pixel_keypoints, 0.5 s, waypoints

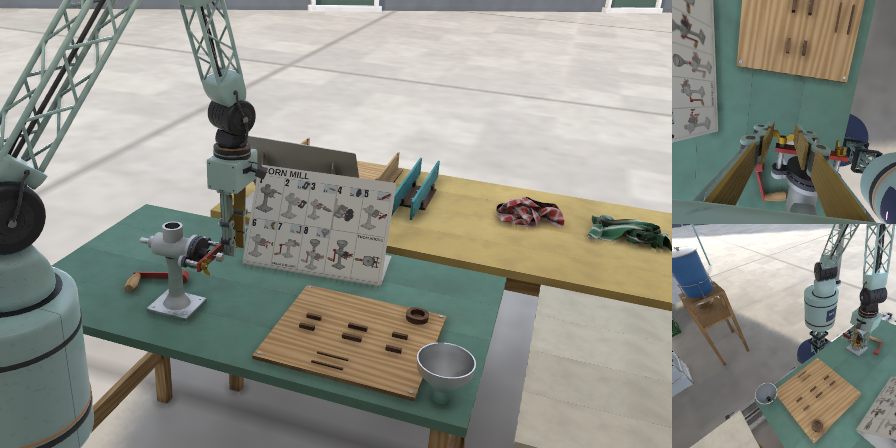R -261 47 1776, -5 90 43, -33 40 -86, 39. Base. Camera 1010, 5 -90 -43

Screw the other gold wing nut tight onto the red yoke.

R395461501401519499392531503 B500500500
